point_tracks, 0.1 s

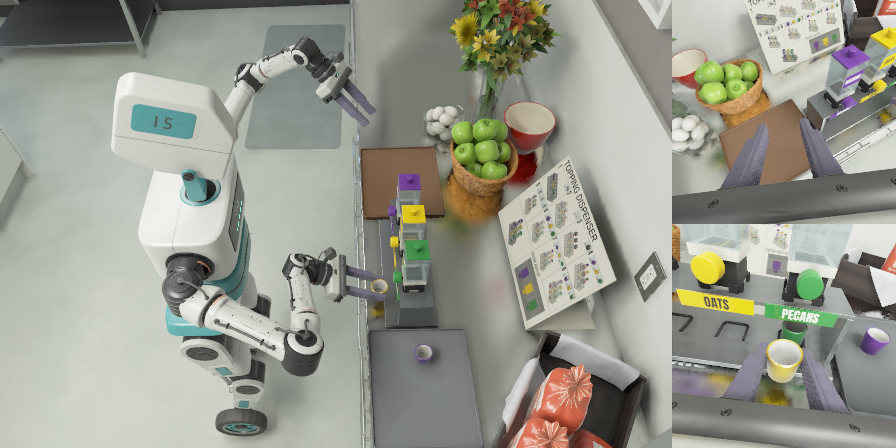R 126 183 1500, 91 26 34, 0 79 -62, 46. L 93 -319 1558, 70 62 37, -37 74 -56, 45. Base. Camera 2283, -4 -61 -79
0: (341.3, 277.9, 1.460)
1: (378.6, 277.5, 1.521)
2: (379.9, 297.5, 1.480)
10: (338.4, 86.1, 1.514)
11: (362.8, 122.0, 1.540)
12: (370.1, 108.2, 1.576)
base: (0.000, 0.000, 0.000)

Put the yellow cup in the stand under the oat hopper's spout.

0: (341.5, 263.4, 1.497)
1: (378.0, 263.4, 1.557)
2: (379.3, 281.8, 1.518)
10: (338.3, 86.1, 1.514)
11: (362.7, 122.0, 1.540)
12: (370.1, 108.3, 1.576)
